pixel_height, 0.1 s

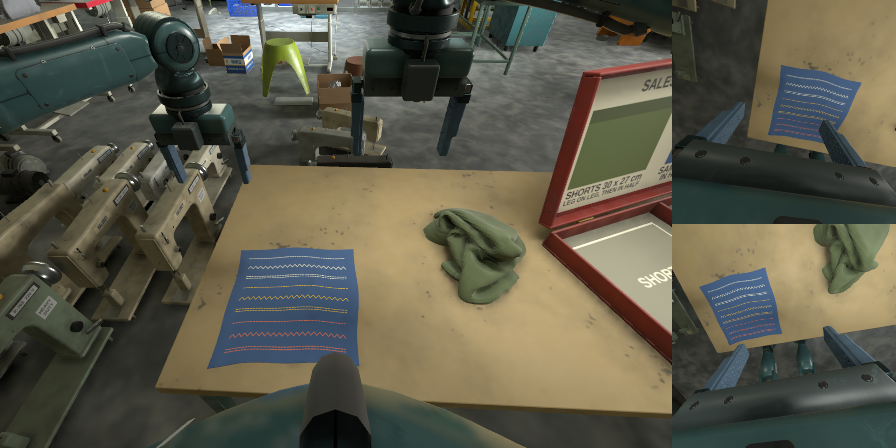R 86 213 363, 0 100 0, 100 0 0, 105. L -217 320 442, 0 100 1, 100 0 -1, 105. Base. Head 0 45. Camera 587, 0 71 71, 100 0 0

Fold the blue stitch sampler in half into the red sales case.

R384160355500500500494 L222177259500500500494 B500500500 E500500
